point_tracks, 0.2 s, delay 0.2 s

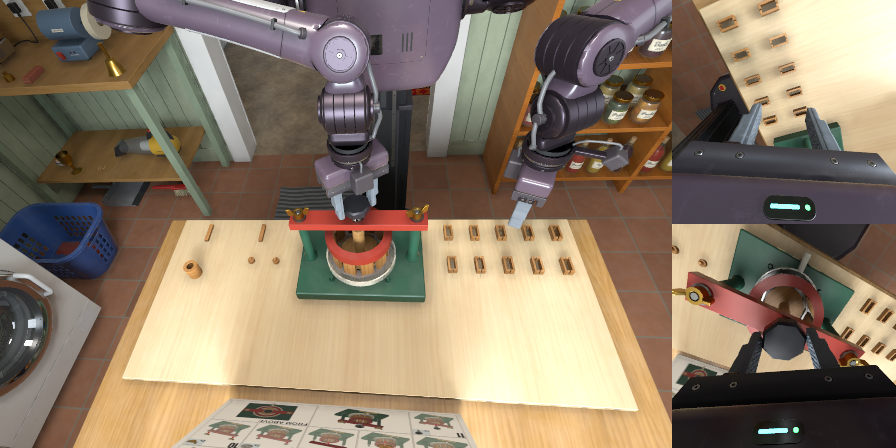R 36 -35 668, 10 60 79, 90 -40 18, 54. L 329 -28 653, 11 60 79, -46 74 -49, 54. Base. Camera 728, -11 -60 -79
0: (350.0, 155.1, 0.573)
1: (336.6, 212.0, 0.661)
2: (372.4, 196.2, 0.675)
10: (541.8, 157.4, 0.558)
11: (514.2, 222.3, 0.635)
12: (523.1, 192.8, 0.671)
base: (0.000, 0.000, 0.000)

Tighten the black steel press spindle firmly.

0: (349.7, 154.3, 0.573)
1: (333.5, 212.4, 0.661)
2: (375.5, 194.9, 0.675)
10: (541.9, 157.4, 0.558)
11: (514.4, 222.4, 0.635)
12: (523.3, 192.8, 0.671)
